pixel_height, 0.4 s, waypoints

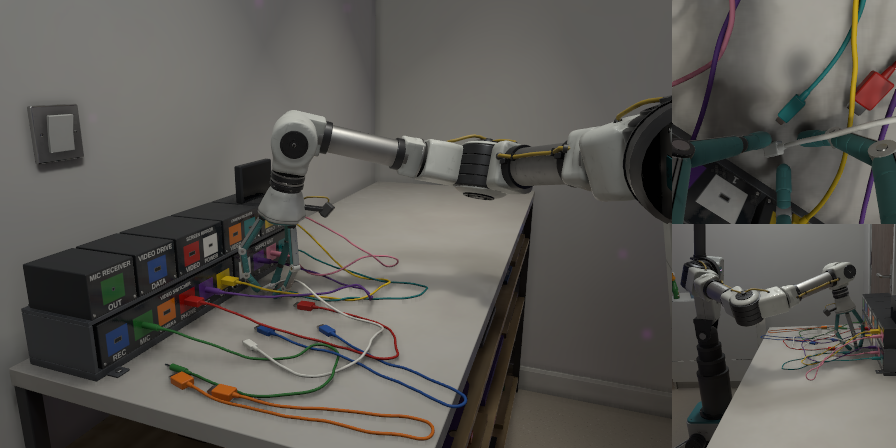R -131 374 968, -20 97 13, -32 6 -95, 30, tips 0 -21 199, 19 11 199, -19 10 199. Base. Camera 393, 0 25 97, 100 1 0

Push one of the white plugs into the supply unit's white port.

R269286022500528500505t500497500i501501500m498502500 B500500500
